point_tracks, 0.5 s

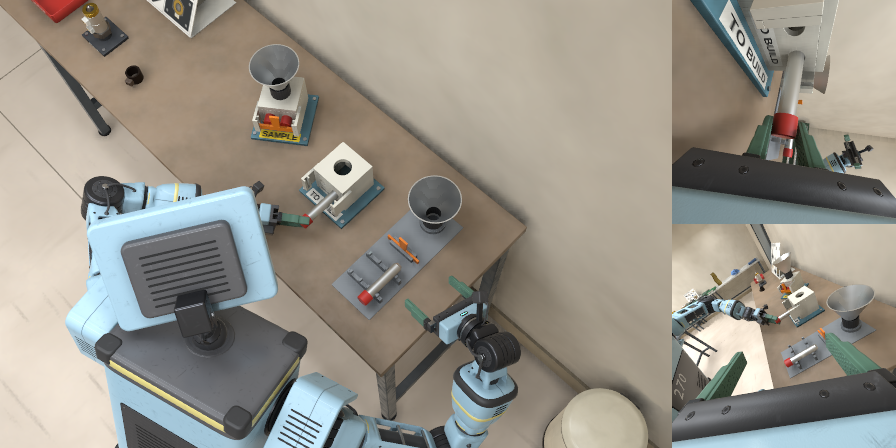R 209 152 1630, -53 -49 69, 84 -39 38, 110. L -84 -5 1977, 98 13 12, 14 -19 -97, 31. Base. Camera 2701, -8 -42 -91
0: (467.0, 324.8, 1.548)
1: (407.0, 305.4, 1.606)
2: (454.2, 280.2, 1.655)
10: (258.0, 215.0, 1.963)
11: (304.2, 219.3, 1.952)
12: (302.2, 223.0, 2.002)
base: (0.000, 0.000, 0.000)

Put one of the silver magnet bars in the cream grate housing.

0: (467.1, 324.9, 1.548)
1: (407.0, 305.5, 1.606)
2: (454.3, 280.3, 1.655)
10: (277.3, 197.6, 1.980)
11: (322.4, 202.8, 1.984)
12: (321.5, 204.4, 2.003)
